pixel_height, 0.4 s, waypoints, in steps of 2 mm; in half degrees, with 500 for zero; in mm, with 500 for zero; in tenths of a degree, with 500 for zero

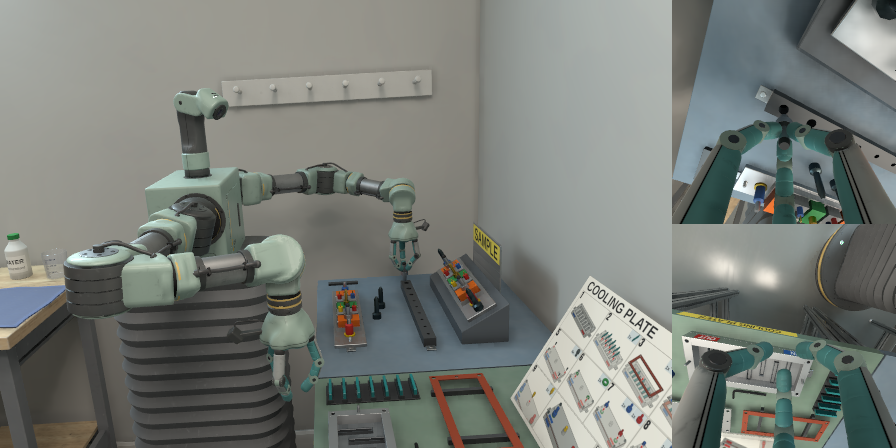R -108 517 868, 0 100 0, 29 0 96, 30, tips 0 -22 147, 20 12 147, -20 12 147. L 186 568 1638, 0 100 0, 87 0 -50, 7, tips 0 12 146, 10 -5 146, -10 -5 146. Base. Camera 1502, -1 25 97, 100 6 0

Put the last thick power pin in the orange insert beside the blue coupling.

R291385493500500500501i500500500m501500500 L375260485500528500493t500490495i487507492m513507492 B500500500
